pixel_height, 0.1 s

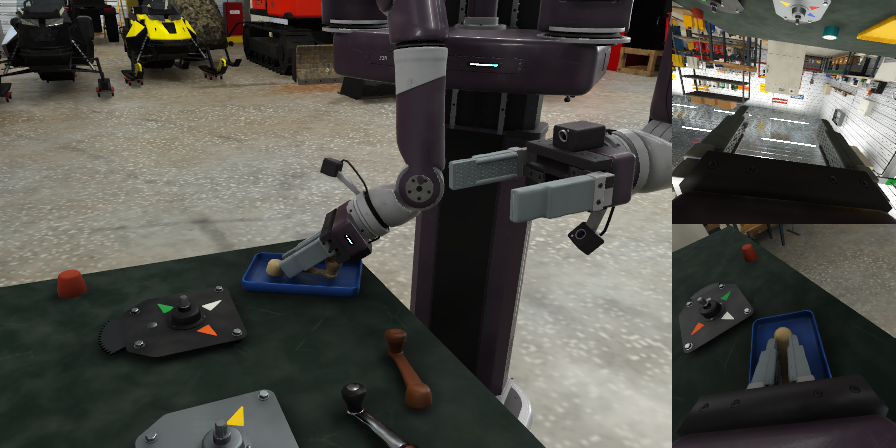R -64 373 737, -81 58 6, 9 2 100, 16. L 145 167 487, -94 7 -32, 32 -5 -95, 94. Camera 400, 0 39 92, 100 -1 0

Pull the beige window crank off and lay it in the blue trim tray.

R292264023500500500484 L490187234500500500500
